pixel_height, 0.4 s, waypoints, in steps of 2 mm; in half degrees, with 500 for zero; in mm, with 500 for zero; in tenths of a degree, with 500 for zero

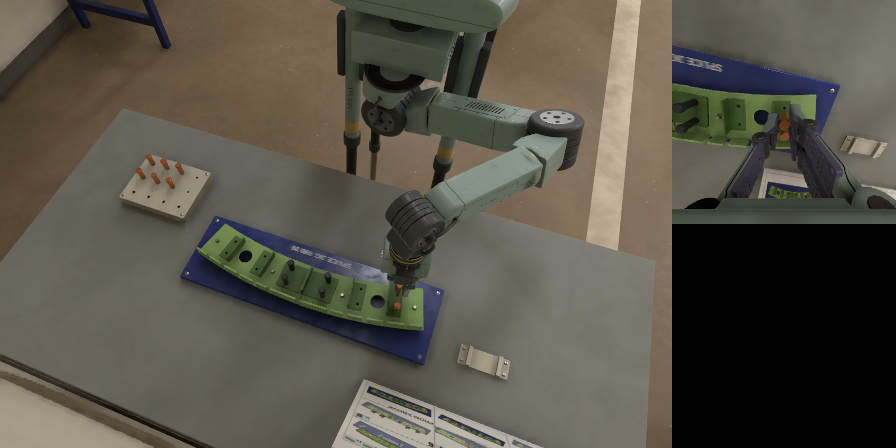R 101 862 356, 0 100 0, 99 0 -15, 13. Base. Camera 1823, -3 87 50, 100 3 0

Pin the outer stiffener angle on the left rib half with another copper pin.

R399284475499500502496 B500500500
